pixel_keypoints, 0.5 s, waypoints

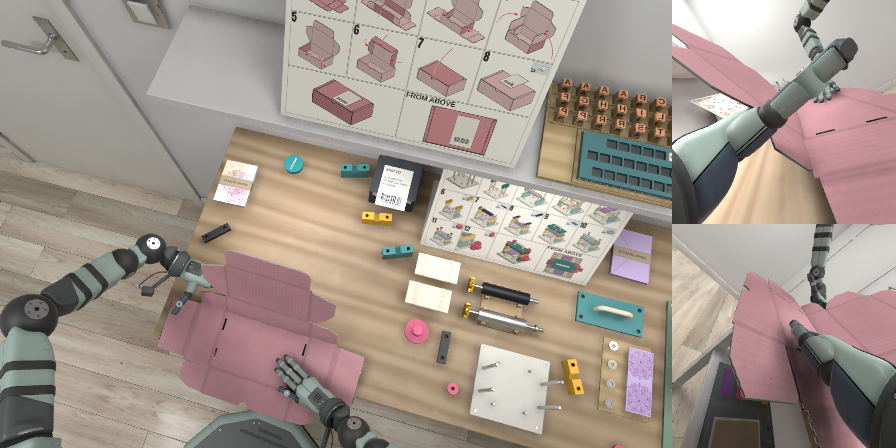R -82 397 1175, -25 9 96, -69 -72 -12, 27, tips 46 87 63, 23 121 81, 6 133 81, -13 127 75. L -281 181 1178, 36 70 62, -90 8 43, 81, tips 103 -4 28, 23 -124 75, 4 -129 85, -14 -122 82. Base. Camera 1980, -1 -35 -94

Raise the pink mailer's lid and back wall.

R475758508471749506463736509t500501500i498498498m494488512r495488514 L358597519359656497394654508t500500500i504509511m500501501r500501500 B500500500
